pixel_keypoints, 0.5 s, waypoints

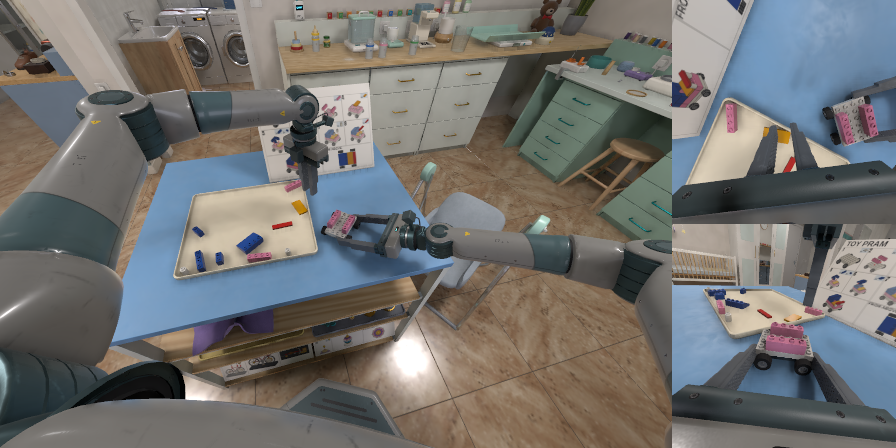R 42 17 724, -84 -10 54, 45 -67 58, 95. L -84 -114 758, 0 66 75, 77 48 -42, 24. Base. Head 12 49. Camera 1378, 0 -66 -75

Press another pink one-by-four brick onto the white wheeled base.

R550513501505525505519490497 L449381604458432591451423594 B500500500
